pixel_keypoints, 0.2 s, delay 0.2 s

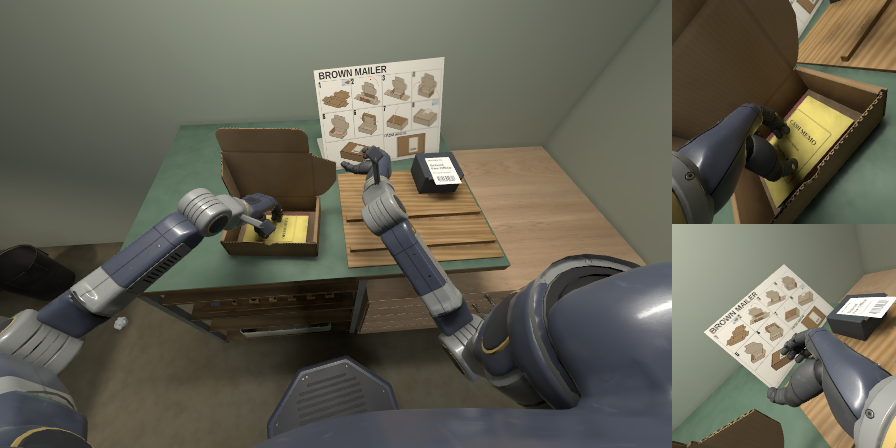R 53 -170 649, -60 -39 70, 77 -52 37, 58, tips 15 10 125, 21 83 125, 4 83 125, -12 84 121, -28 86 109. L -176 5 676, 2 54 84, -35 79 -50, 41, tips 15 -19 124, 24 -75 126, 6 -75 125, -10 -40 66, -21 -39 60. Base. Head -14 54. Camera 1419, 0 -58 -81

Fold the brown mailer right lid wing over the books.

R543434463497425467518406465t500500500i500500500m500500500r500500500l500500500 L423466518431517520440494512t504499500i500500500m500500500r500500500l500500499 B500500500 E501500
